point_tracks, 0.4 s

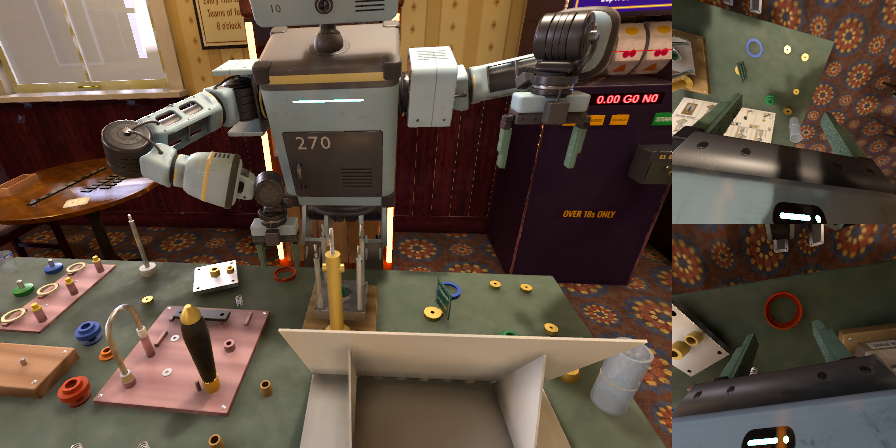R -146 100 947, 5 88 47, 100 -3 -6, 76. L 376 -119 679, 4 88 47, 99 2 -13, 110. Base. Camera 1346, -5 -88 -47
0: (273.3, 220.6, 0.890)
1: (261.3, 261.4, 0.950)
2: (297.6, 260.6, 0.944)
10: (549.5, 92.8, 0.623)
11: (571.6, 159.6, 0.671)
12: (498.4, 159.9, 0.688)
base: (0.000, 0.000, 0.000)

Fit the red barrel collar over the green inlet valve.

0: (273.8, 221.7, 0.894)
1: (261.7, 262.2, 0.954)
2: (297.9, 261.3, 0.949)
10: (549.5, 92.7, 0.623)
11: (571.6, 159.5, 0.671)
12: (498.4, 159.8, 0.687)
